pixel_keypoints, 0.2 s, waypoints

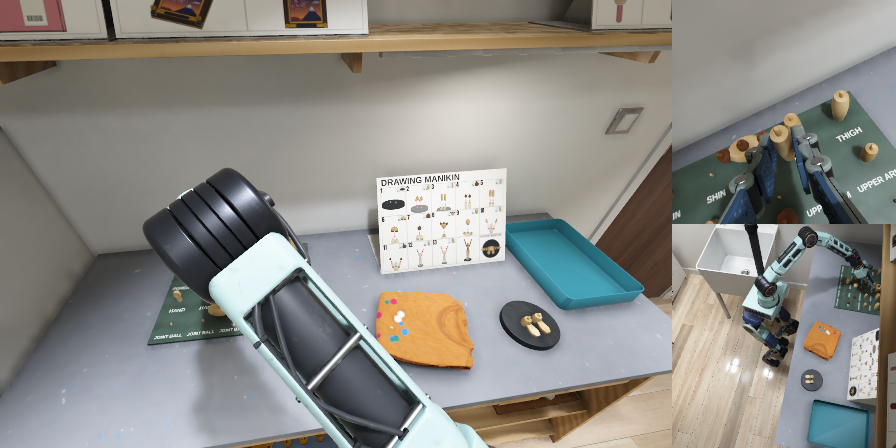R -236 36 860, 4 11 99, 100 6 -4, 19. Base. Head 3 39. Camera 1492, 0 -78 -63

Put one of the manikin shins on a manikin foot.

R422517488433522489440523489 B500500500 E501500
